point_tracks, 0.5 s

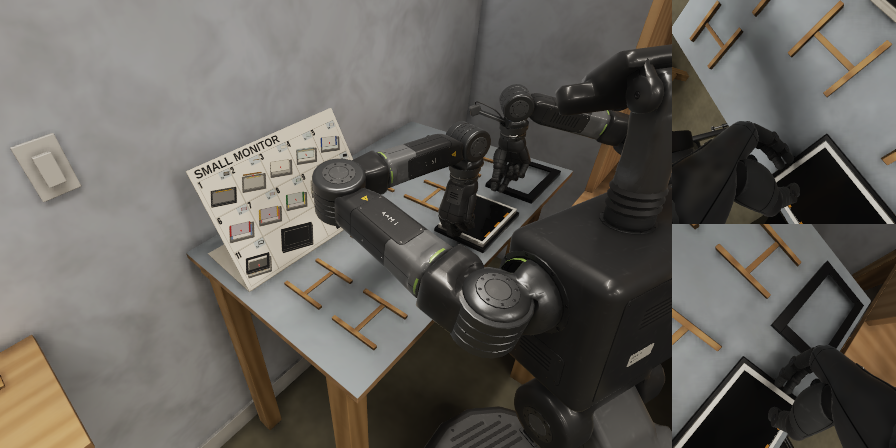R 424 -100 1108, -26 95 17, 60 2 80, 25, tips 15 27 125, 23 67 126, 6 66 125, -10 40 66, -22 39 60. L 304 -10 1012, 51 39 77, 52 -85 9, 25, tips 15 -27 124, 24 -66 125, 6 -67 125, -10 -40 66, -21 -39 59. Base. Camera 706, -7 -78 -62
0: (510.5, 140.3, 1.088)
1: (493.1, 184.2, 1.090)
2: (498.1, 185.8, 1.125)
3: (0.015, 0.027, 0.125)
4: (0.023, 0.067, 0.126)
5: (0.006, 0.066, 0.125)
6: (-0.010, 0.040, 0.066)
7: (-0.022, 0.039, 0.060)
10: (445.6, 197.0, 0.920)
11: (465.2, 211.1, 1.014)
12: (456.1, 226.7, 1.010)
13: (0.015, -0.027, 0.124)
14: (0.024, -0.066, 0.125)
15: (0.006, -0.067, 0.125)
16: (-0.010, -0.040, 0.066)
17: (-0.021, -0.039, 0.059)
base: (0.000, 0.000, 0.000)

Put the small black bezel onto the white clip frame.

0: (510.8, 136.6, 1.086)
1: (494.0, 180.8, 1.088)
2: (498.9, 182.3, 1.126)
3: (0.015, 0.025, 0.125)
4: (0.023, 0.069, 0.126)
5: (0.006, 0.068, 0.125)
7: (-0.021, 0.039, 0.060)
10: (442.8, 194.6, 0.914)
11: (463.1, 209.4, 1.007)
12: (453.6, 224.9, 1.004)
14: (0.024, -0.067, 0.125)
17: (-0.022, -0.040, 0.059)
